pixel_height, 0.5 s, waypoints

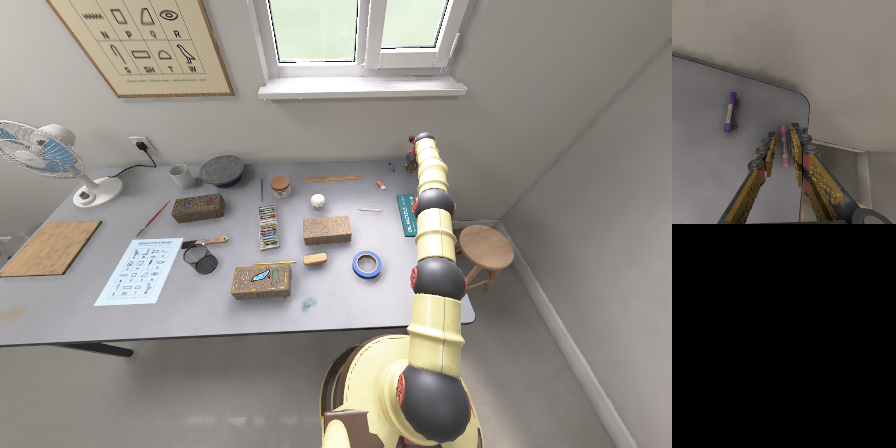R 400 779 966, 12 85 51, 93 -28 24, 22. Base. Head -3 53. Camera 813, 0 80 60, 100 0 0

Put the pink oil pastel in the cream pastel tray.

R409168022 B500500500
